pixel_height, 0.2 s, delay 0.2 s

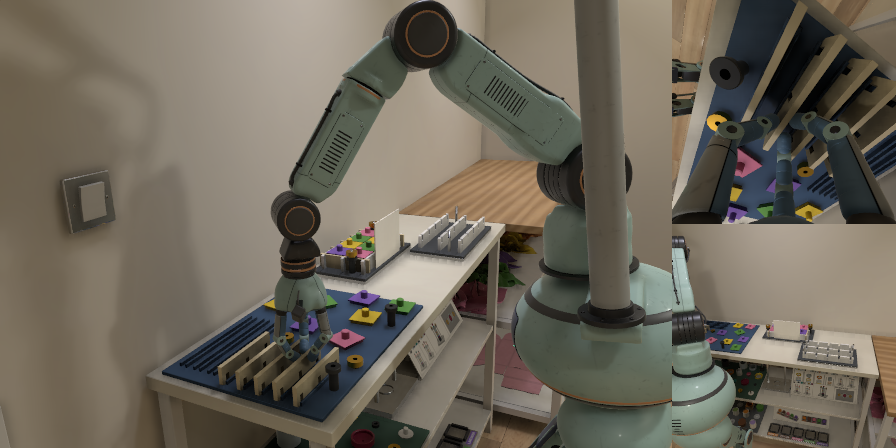R -76 489 891, 0 100 0, -88 0 47, 16, tips 0 -15 147, 14 8 147, -15 9 147. Base. Camera 537, -1 28 96, 100 4 0

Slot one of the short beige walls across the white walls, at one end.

R303352046500500500491t500501500i492495500m503498500
